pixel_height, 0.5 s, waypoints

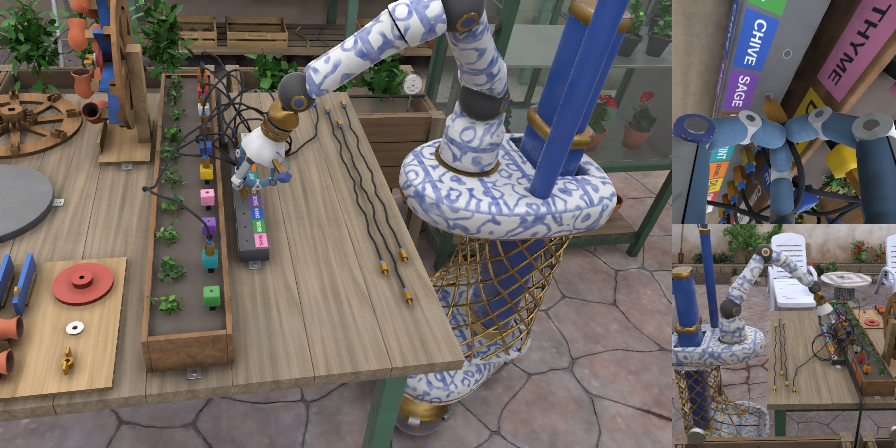R -135 726 1005, -43 90 3, -90 -42 -6, 3, tips 0 -8 128, 9 4 132, -10 3 132. Base. Camera 805, 6 63 77, 100 -9 0

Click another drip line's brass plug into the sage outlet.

R240184076502500511497t500502499i490496493m510497492 B500500500
